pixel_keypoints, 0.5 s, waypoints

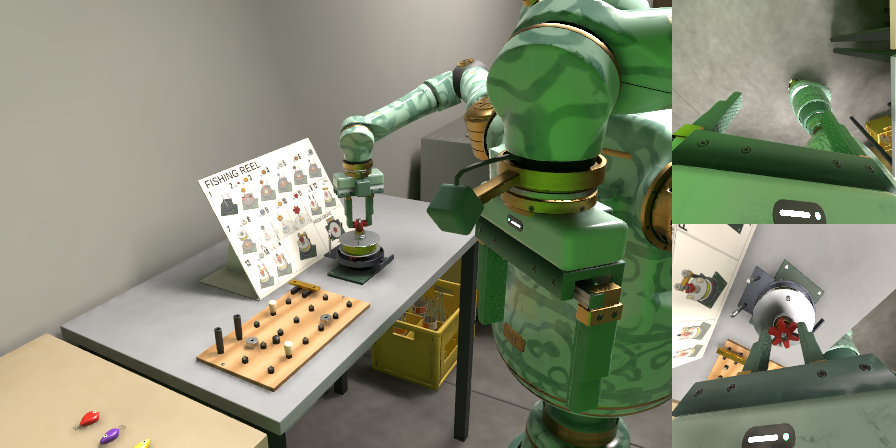R 56 -7 1441, 4 92 39, 97 -13 22, 37. L 152 94 464, 4 92 38, -29 -35 89, 110. Base. Camera 670, -4 -92 -38

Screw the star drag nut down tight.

R521424500516491514529499485 L708464500 B500500500
